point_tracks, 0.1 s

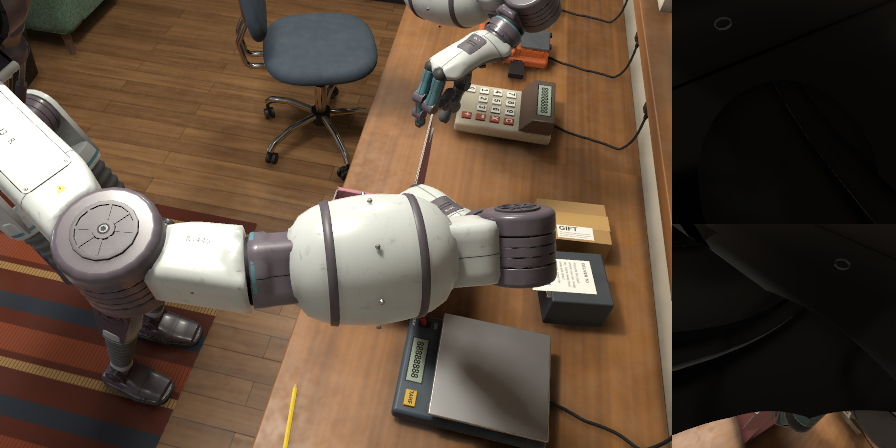R 104 37 918, -14 46 88, -44 -82 36, 22, tips 21 29 153, 23 87 155, 8 55 93. L 179 -199 1124, -23 75 62, 79 -23 56, 22, tips 21 -28 153, 23 -87 155, 9 -54 93. Base. Camera 1743, 0 -66 -75
0: (425.9, 209.3, 0.813)
1: (411.5, 259.4, 0.911)
2: (397.8, 235.8, 0.926)
3: (0.021, 0.029, 0.153)
4: (0.023, 0.087, 0.155)
5: (0.008, 0.055, 0.093)
10: (455.8, 53.7, 1.049)
11: (440.9, 112.8, 1.135)
12: (424.7, 115.7, 1.112)
13: (0.021, -0.028, 0.153)
14: (0.023, -0.087, 0.155)
15: (0.009, -0.054, 0.093)
base: (0.000, 0.000, 0.000)

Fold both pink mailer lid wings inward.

0: (425.7, 210.8, 0.815)
1: (411.3, 260.7, 0.913)
2: (397.6, 237.1, 0.928)
10: (455.5, 55.2, 1.051)
11: (440.7, 114.1, 1.138)
12: (424.6, 117.0, 1.114)
13: (0.021, -0.029, 0.153)
